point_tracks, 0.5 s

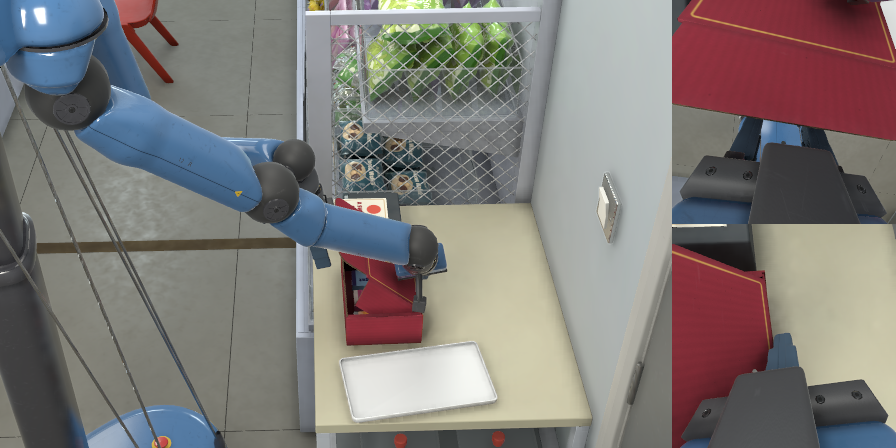R 171 95 1954, 12 24 96, 98 -19 -8, 0. L -27 53 1893, 21 75 63, 6 64 -77, 50. Base. Camera 1407, -1 -77 -64
0: (418.6, 258.3, 1.838)
1: (416.1, 271.7, 1.954)
2: (426.0, 269.8, 1.953)
10: (306.6, 203.2, 1.817)
11: (321.8, 262.7, 1.866)
12: (320.2, 238.8, 1.919)
base: (0.000, 0.000, 0.000)

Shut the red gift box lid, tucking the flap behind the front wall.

0: (418.8, 259.0, 1.839)
1: (416.4, 272.3, 1.955)
2: (426.3, 270.5, 1.954)
10: (307.3, 203.2, 1.817)
11: (322.6, 262.6, 1.866)
12: (320.9, 238.7, 1.919)
